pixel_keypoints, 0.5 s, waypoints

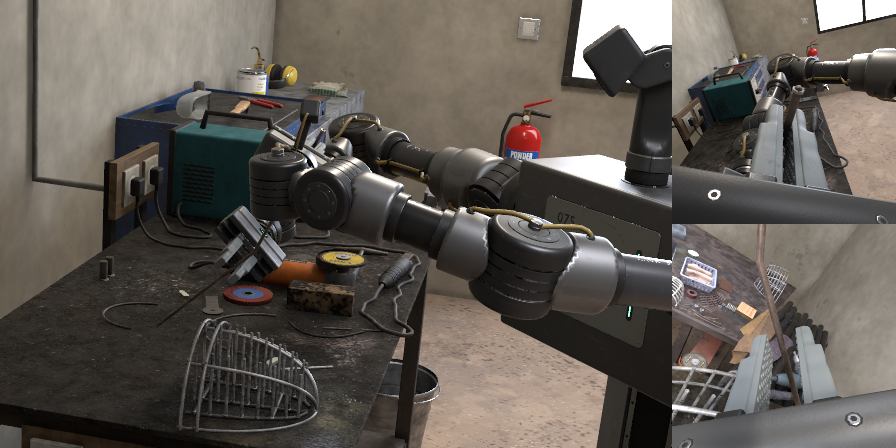R -162 67 1619, -27 38 -89, -64 -76 -13, 20. L -31 -107 1507, 19 -29 94, 85 52 -1, 4. Camera 728, 8 -96 -27

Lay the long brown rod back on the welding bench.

R418522499412617505372519492 L458416500483390500471380500
